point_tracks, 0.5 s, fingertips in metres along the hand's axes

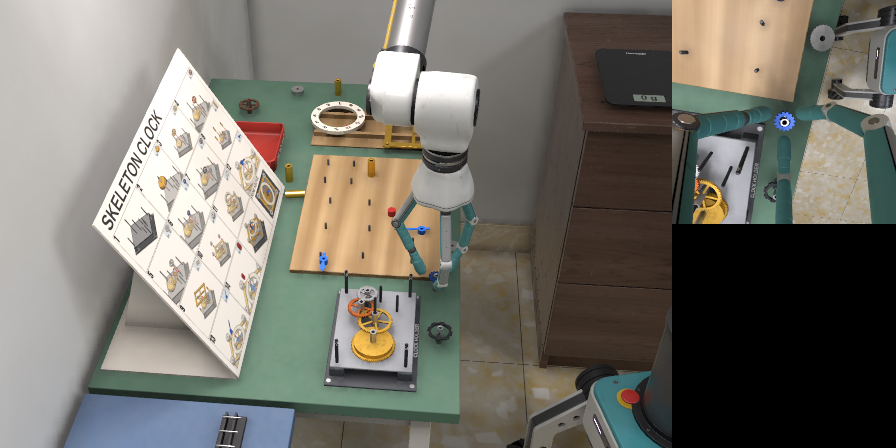R 147 71 1322, 2 76 65, 90 27 -35, 30, tips 0 -22 199, 19 10 200, -19 11 199. Base. Camera 946, -2 -76 -65
0: (439.8, 208.2, 1.244)
1: (419.3, 266.3, 1.330)
2: (451.4, 276.3, 1.313)
3 thumb: (0.000, -0.022, 0.199)
4 index: (0.019, 0.010, 0.200)
5 middle: (-0.019, 0.011, 0.199)
base: (0.000, 0.000, 0.000)

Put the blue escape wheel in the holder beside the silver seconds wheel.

0: (440.3, 210.5, 1.247)
1: (422.6, 269.3, 1.332)
2: (448.8, 277.5, 1.317)
3 thumb: (0.000, -0.017, 0.199)
4 index: (0.015, 0.008, 0.200)
5 middle: (-0.014, 0.008, 0.200)
